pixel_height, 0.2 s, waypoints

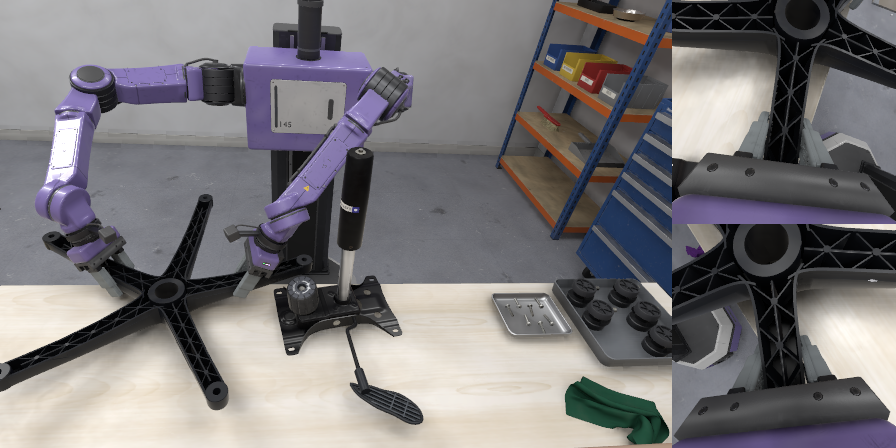R -420 689 653, 41 90 -14, -32 0 -95, 45. L -162 672 653, -48 87 -14, -27 0 96, 42. Camera 723, 5 60 80, 100 -8 0

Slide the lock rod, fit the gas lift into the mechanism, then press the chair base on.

R121276052500499499490 L239277068500500500490
